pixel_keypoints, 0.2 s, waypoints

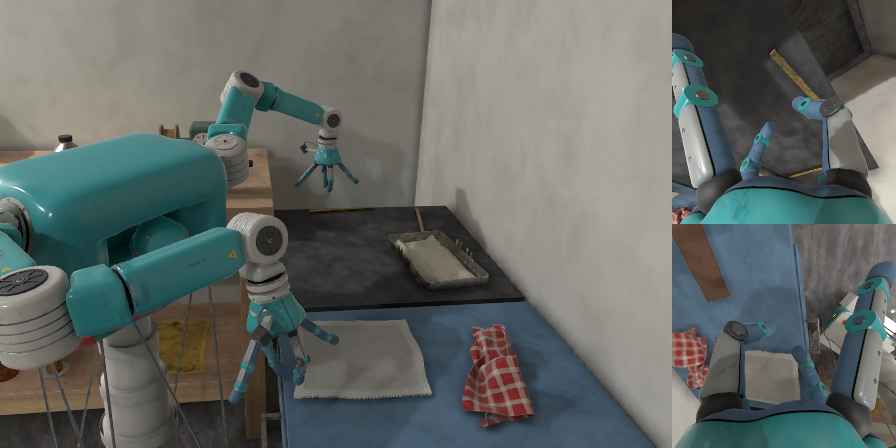R -70 221 867, 19 95 26, -64 -8 76, 31, tips 0 -22 123, 93 0 111, 0 22 123, -93 0 111. L -27 -118 1820, -2 92 38, -25 -38 89, 30, tips 0 22 123, 96 0 109, 0 -22 123, -94 0 111. Base. Camera 698, 3 -92 -39

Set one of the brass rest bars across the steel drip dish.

R435609501463726499442711503t500500500i503500497m500500500r497500497 L499390510496440509499448510t500500500i500500500m500500500r498500498 B500500500
